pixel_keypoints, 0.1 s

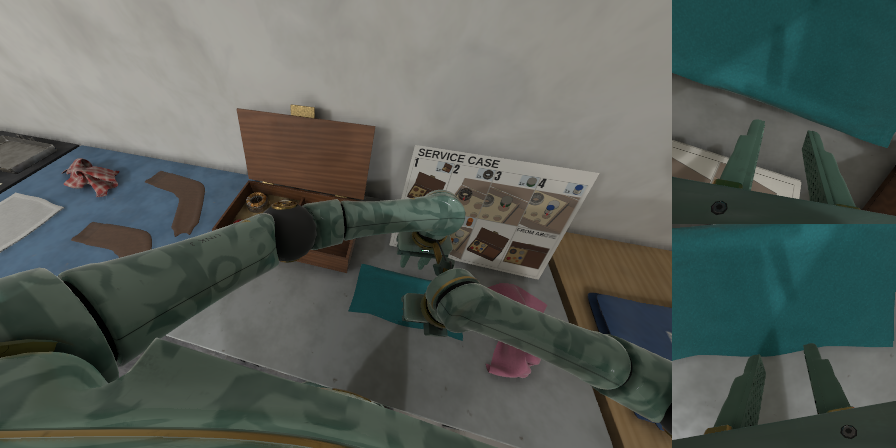R 191 210 525, 4 47 88, 99 8 -8, 35. L 201 104 605, 0 61 80, -99 -10 8, 35. Base. Head 14 52. Camera 609, 0 -62 -78

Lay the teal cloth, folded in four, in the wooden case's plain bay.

R591624512565630513588639506 L593526496568557504589565497 B500500500 E500500
